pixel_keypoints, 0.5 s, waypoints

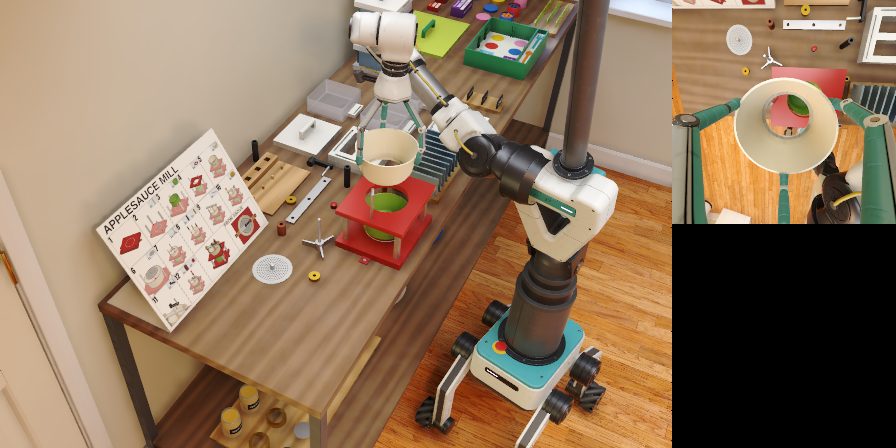R 117 -169 1673, -5 78 63, 83 -32 46, 137, tips 0 -76 200, 65 37 200, -65 37 200. Base. Camera 2119, 0 -73 -69

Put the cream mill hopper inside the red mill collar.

R557332544529409545575384539t500509501i488492501m512493501 B500500500
